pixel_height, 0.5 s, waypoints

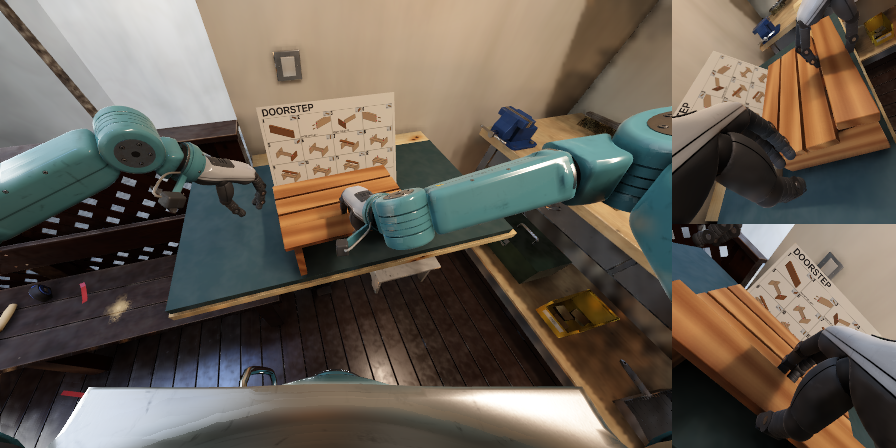R 35 401 325, -7 98 19, -29 -20 94, 46, tips 15 16 124, 21 77 125, 4 77 125. L -190 362 335, 0 100 0, -74 0 -67, 22, tips 15 -28 124, 21 -65 125, 4 -65 125. Base. Head 0 52. Camera 579, 0 78 62, 100 0 0

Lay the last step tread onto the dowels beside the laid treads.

R351222175500500500486t503530492i499480495m500489497 L248206217500500500499t500500500i500500500m500500500 B500500500 E500499
